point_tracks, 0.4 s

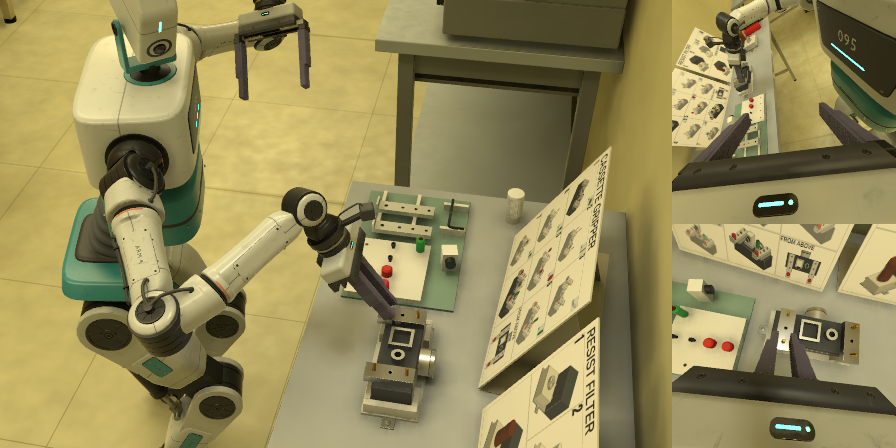R 92 148 1648, 56 68 47, -15 64 -75, 20. L -127 -279 1878, 6 98 -18, -92 12 37, 128. Base. Camera 1269, -2 -76 -65
0: (349.3, 261.2, 1.591)
1: (387.5, 297.4, 1.663)
2: (385.1, 313.4, 1.633)
10: (270.3, 31.2, 1.899)
11: (241.0, 93.0, 1.905)
12: (305.8, 80.2, 1.851)
base: (0.000, 0.000, 0.000)

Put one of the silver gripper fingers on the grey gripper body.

0: (344.9, 245.9, 1.591)
1: (383.4, 282.9, 1.662)
2: (380.7, 298.6, 1.632)
10: (270.3, 31.3, 1.899)
11: (241.0, 93.0, 1.905)
12: (305.8, 80.2, 1.851)
